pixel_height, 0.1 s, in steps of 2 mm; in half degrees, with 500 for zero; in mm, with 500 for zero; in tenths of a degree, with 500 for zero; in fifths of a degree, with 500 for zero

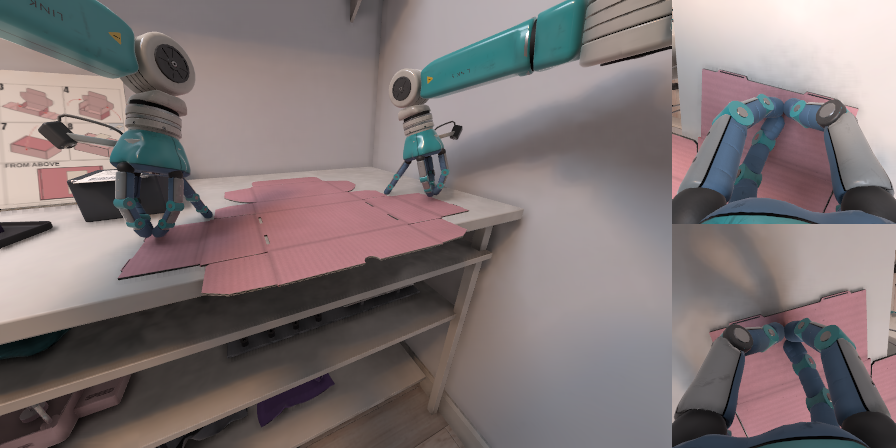R 212 128 492, 28 94 -18, -53 0 -85, 4, tips 0 -8 123, 9 0 124, 0 9 123, -100 0 104. L -257 128 287, -8 94 -33, -98 -1 20, 4, tips 0 9 123, 9 0 124, 0 -9 123, -102 0 103. Base. Head -21 23. Camera 953, 0 39 92, 100 0 0

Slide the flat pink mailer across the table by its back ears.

R431192410498500498499t500500500i499500500m500499500r503500502 L155230411496500500499t500500500i499500500m500501500r501500501 B500500500
